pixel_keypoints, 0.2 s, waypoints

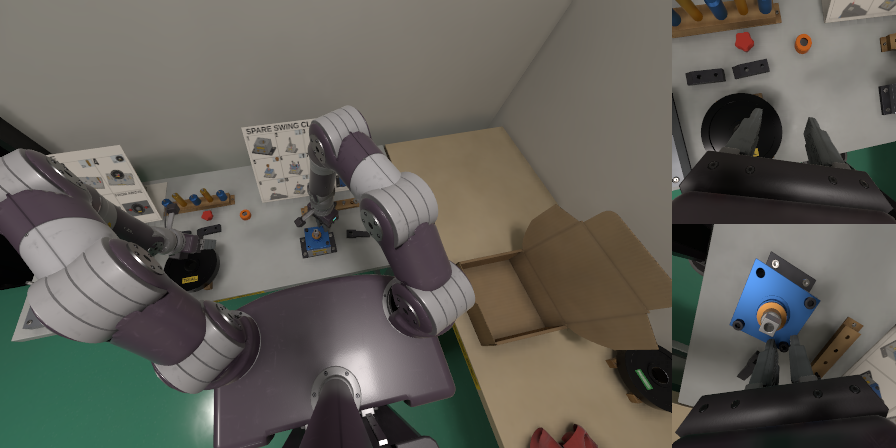R -43 5 903, -1 45 89, -77 -57 28, 19. L -423 58 795, 6 9 99, 99 13 -7, 60. Base. Camera 899, 0 -46 -89

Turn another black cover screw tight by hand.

R486475499492502505482499495 L340525500378529500354524500 B500500500
